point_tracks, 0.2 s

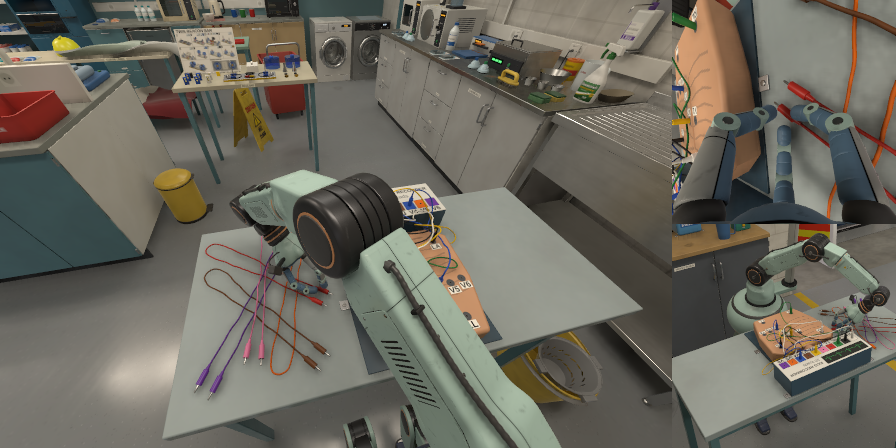R -44 151 634, 59 77 23, -59 22 78, 20, tips 0 -18 147, 15 9 146, -16 9 147. Base. Head -13 46. Camera 587, 0 -70 -72
0: (287.5, 247.1, 0.606)
1: (321.9, 282.3, 0.618)
2: (313.5, 282.8, 0.649)
3: (0.000, -0.018, 0.147)
4: (0.015, 0.009, 0.146)
5: (-0.016, 0.009, 0.147)
base: (0.000, 0.000, 0.000)
head: (-0.225, 0.799)

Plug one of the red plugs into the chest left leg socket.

0: (289.9, 250.1, 0.611)
1: (324.1, 284.8, 0.623)
2: (315.5, 285.3, 0.655)
4: (0.016, 0.009, 0.147)
5: (-0.016, 0.010, 0.147)
head: (-0.223, 0.799)
